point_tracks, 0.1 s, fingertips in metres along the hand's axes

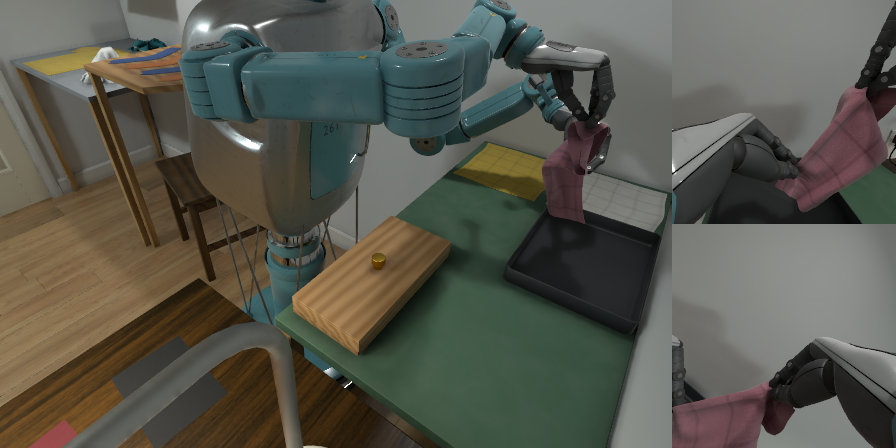R 401 -167 622, 39 88 26, 68 -9 -72, 0, tips 15 40 125, 25 48 125, 3 48 126. L 464 -110 756, -36 90 -22, -82 -19 54, 0, tips 14 -37 126, 22 -49 125, 4 -50 126. Base. Camera 552, -1 -80 -60
0: (571.2, 40.3, 0.591)
1: (582.2, 118.4, 0.629)
2: (596.8, 114.8, 0.614)
3 thumb: (0.015, 0.040, 0.125)
4 index: (0.025, 0.048, 0.125)
5 middle: (0.003, 0.048, 0.126)
10: (591.1, 112.9, 0.783)
11: (571.4, 165.0, 0.762)
12: (583.4, 166.2, 0.751)
13 thumb: (0.014, -0.037, 0.126)
14 index: (0.022, -0.049, 0.125)
15 middle: (0.004, -0.050, 0.126)
base: (0.000, 0.000, 0.000)

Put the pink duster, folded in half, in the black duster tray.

0: (562.0, 32.6, 0.597)
1: (576.6, 109.9, 0.631)
2: (590.9, 105.6, 0.617)
3 thumb: (0.018, 0.063, 0.115)
4 index: (0.019, 0.035, 0.119)
5 middle: (0.005, 0.040, 0.122)
10: (581.6, 119.3, 0.795)
11: (562.6, 166.3, 0.760)
12: (574.5, 167.6, 0.749)
13 thumb: (0.017, -0.065, 0.116)
14 index: (0.019, -0.035, 0.119)
15 middle: (0.005, -0.043, 0.122)
